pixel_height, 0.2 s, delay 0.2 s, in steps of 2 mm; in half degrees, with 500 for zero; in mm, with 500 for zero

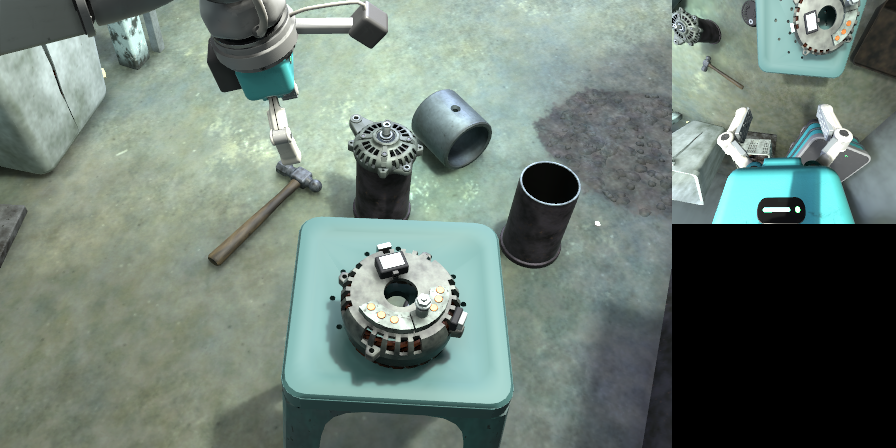R -46 445 469, 20 98 6, 6 5 -100, 70. Camera 1165, -1 78 62, 100 1 0

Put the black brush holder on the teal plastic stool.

R327134361499490494500
